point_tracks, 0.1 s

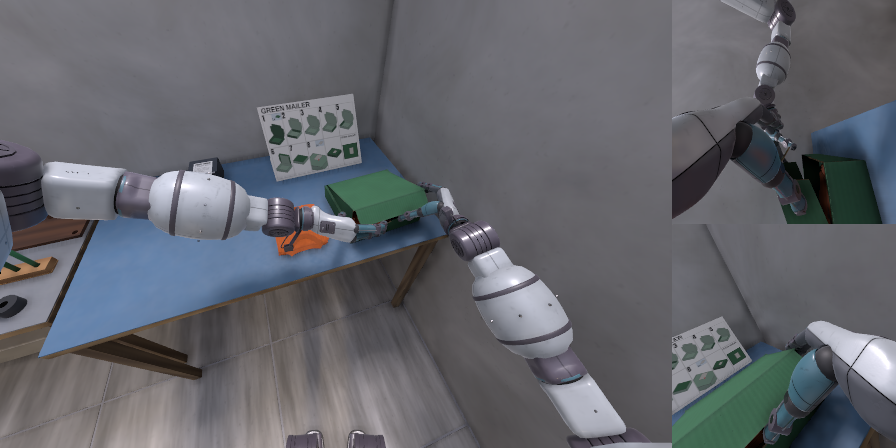R 260 -77 760, -62 -10 78, 58 -72 37, 119, tips 17 -18 150, 30 134 152, 6 131 155. L 76 -6 689, 62 -21 76, -78 -31 55, 119, tips 22 14 152, 30 -129 154, 6 -130 154. Base. Head 0 50. Camera 1456, 0 -64 -77
0: (447.3, 200.9, 0.667)
1: (401.9, 214.7, 0.735)
2: (420.7, 186.7, 0.786)
3: (0.017, -0.018, 0.150)
4: (0.030, 0.134, 0.152)
5: (0.006, 0.131, 0.155)
10: (335.7, 230.1, 0.598)
11: (341.7, 214.6, 0.727)
12: (379.7, 228.3, 0.651)
13: (0.022, 0.014, 0.152)
14: (0.030, -0.129, 0.154)
15: (0.006, -0.130, 0.154)
base: (0.000, 0.000, 0.000)
head: (0.001, 0.874)

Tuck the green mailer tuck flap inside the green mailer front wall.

0: (448.5, 200.7, 0.668)
1: (403.1, 214.9, 0.733)
2: (420.6, 186.3, 0.786)
3: (0.021, -0.014, 0.152)
4: (0.030, 0.130, 0.153)
5: (0.005, 0.131, 0.155)
10: (334.8, 228.1, 0.595)
11: (341.0, 212.9, 0.725)
12: (379.0, 226.5, 0.648)
13: (0.021, 0.013, 0.152)
